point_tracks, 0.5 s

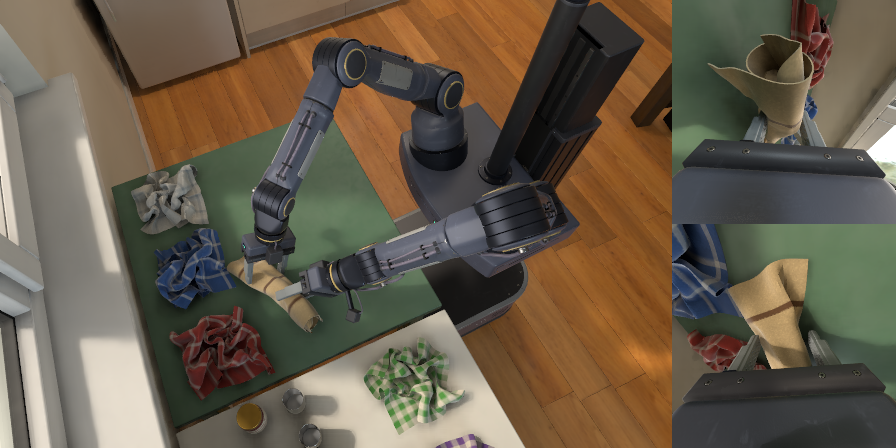R -166 117 1120, -18 75 64, 87 -19 46, 69. L -105 160 1064, -83 36 42, -51 -20 -83, 43. Base. Camera 1867, -3 -48 -88
0: (268.5, 235.3, 1.043)
1: (245.8, 277.3, 1.099)
2: (281.6, 268.4, 1.140)
10: (332.3, 278.2, 1.013)
11: (279.0, 293.8, 1.038)
12: (295.8, 296.0, 1.090)
base: (0.000, 0.000, 0.000)

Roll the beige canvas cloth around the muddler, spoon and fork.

0: (268.5, 235.3, 1.043)
1: (245.3, 277.4, 1.099)
2: (282.0, 268.3, 1.141)
10: (332.4, 278.2, 1.013)
11: (279.4, 293.8, 1.038)
12: (295.4, 295.9, 1.088)
